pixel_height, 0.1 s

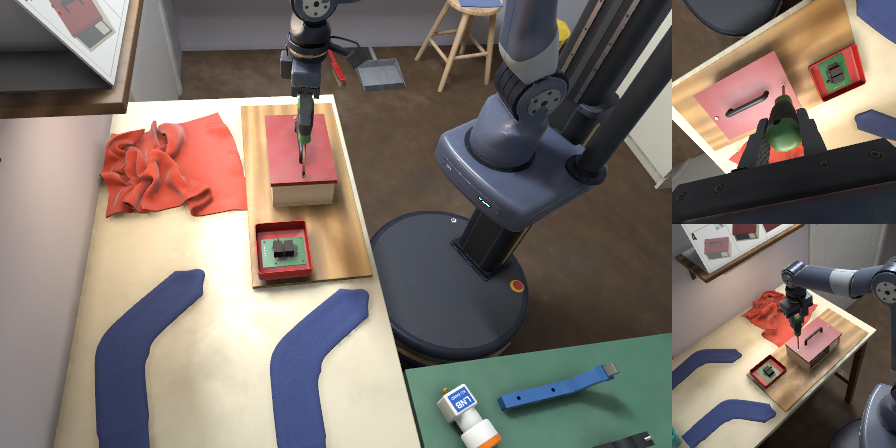R -12 564 682, -1 100 0, -2 0 -100, 32. Base. Camera 843, 6 80 60, 100 -8 0

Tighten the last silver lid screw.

R305111277499545500468 B500500500
